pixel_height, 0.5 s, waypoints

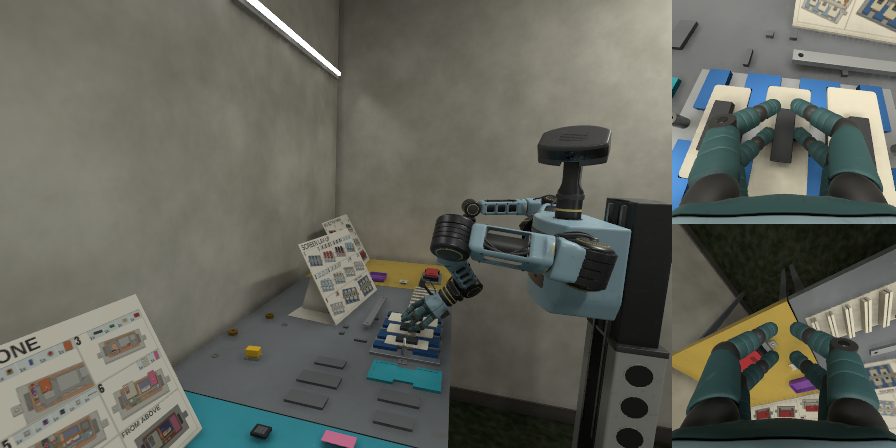R 528 359 1511, -13 98 12, -69 0 -72, 12, tips 19 -14 131, 19 14 131, -19 14 131, -19 -14 131. L 239 472 1096, -75 64 15, 19 0 98, 9, tips 19 14 130, 19 -11 128, -19 -18 130, -19 18 131. Base. Camera 521, 0 15 99, 100 -2 0

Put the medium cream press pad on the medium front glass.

R457257162500500500510t500493500i500507500m500507500r500493500 L407320050500500500517t500508502i500490503m500496501r500504500 B500500500
